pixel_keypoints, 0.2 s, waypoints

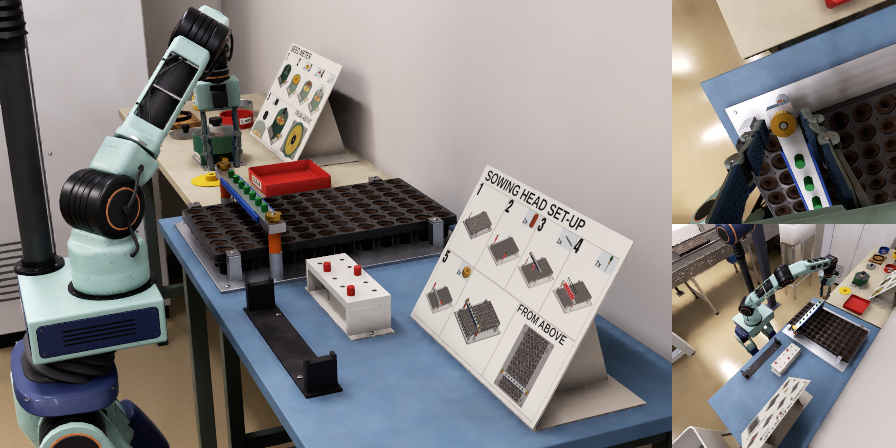R -253 -146 2293, 6 94 34, 96 -14 22, 44. Base. Camera 1656, -4 -94 -34

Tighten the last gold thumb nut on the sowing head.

R382324500375406495398397505 B500500500
